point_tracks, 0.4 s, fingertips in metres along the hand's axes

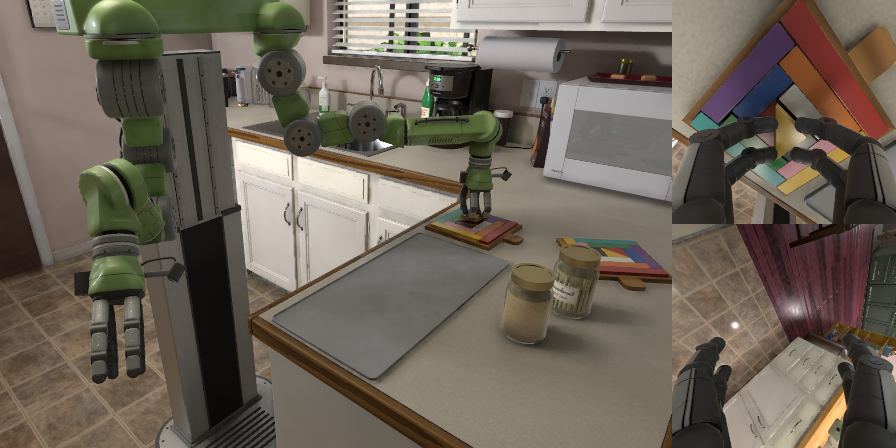R -285 192 621, 15 96 -23, 33 -27 -91, 126, tips 18 -74 147, 18 74 147, -18 74 147, -18 -74 147. L 389 -20 1324, 0 91 40, 3 40 -91, 16, tips 19 18 130, 18 -14 131, -18 -14 131, -18 15 132. Base. Camera 1517, 0 -91 -41
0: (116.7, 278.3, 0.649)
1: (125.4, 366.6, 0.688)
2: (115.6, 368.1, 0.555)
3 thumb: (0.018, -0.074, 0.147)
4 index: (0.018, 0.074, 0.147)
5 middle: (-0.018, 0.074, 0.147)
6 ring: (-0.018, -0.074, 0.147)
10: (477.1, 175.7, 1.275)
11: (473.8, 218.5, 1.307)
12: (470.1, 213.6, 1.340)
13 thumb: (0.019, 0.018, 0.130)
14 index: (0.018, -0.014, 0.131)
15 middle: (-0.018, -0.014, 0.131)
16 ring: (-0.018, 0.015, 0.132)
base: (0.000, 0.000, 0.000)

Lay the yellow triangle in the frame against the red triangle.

0: (116.7, 278.2, 0.649)
1: (125.5, 366.5, 0.688)
2: (115.6, 368.0, 0.555)
10: (476.6, 179.1, 1.279)
11: (472.4, 220.7, 1.318)
12: (470.4, 217.9, 1.337)
13 thumb: (0.019, 0.013, 0.128)
14 index: (0.018, -0.005, 0.126)
15 middle: (-0.018, -0.005, 0.127)
16 ring: (-0.018, 0.005, 0.126)
